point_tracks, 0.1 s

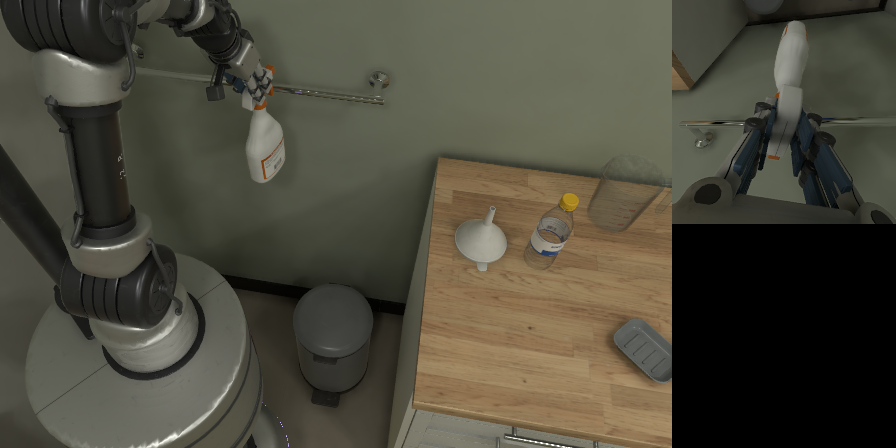R -162 -269 1119, 18 23 96, -88 -41 26, 23. Camera 1069, 0 -57 -82
0: (231.5, 55.6, 1.004)
1: (262.1, 90.4, 1.113)
2: (243.6, 82.7, 1.124)

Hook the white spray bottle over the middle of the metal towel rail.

0: (222.4, 47.1, 1.020)
1: (249.0, 78.5, 1.134)
2: (233.6, 74.7, 1.140)
